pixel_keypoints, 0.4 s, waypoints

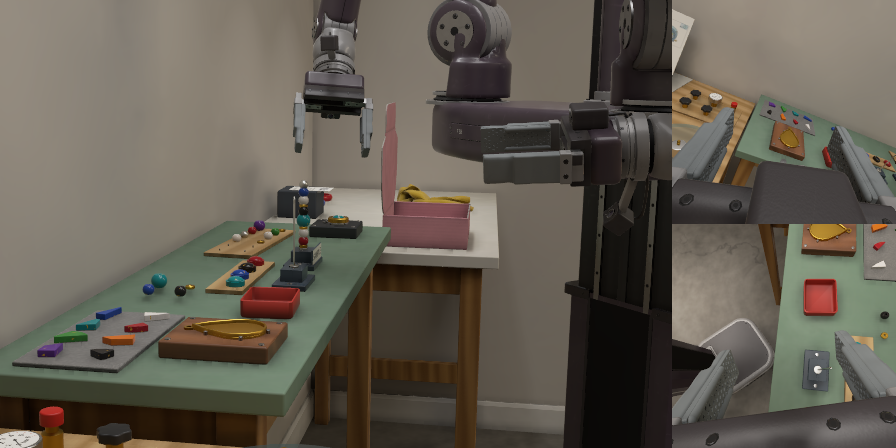R -6 -125 1444, -1 89 -46, -99 -6 -9, 94. L 165 -74 962, -99 4 14, 12 -36 92, 94. Base. Camera 1245, 1 -99 -17

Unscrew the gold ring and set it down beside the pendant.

R501289563529379560465387590 L773385500653371500657419500 B500500500
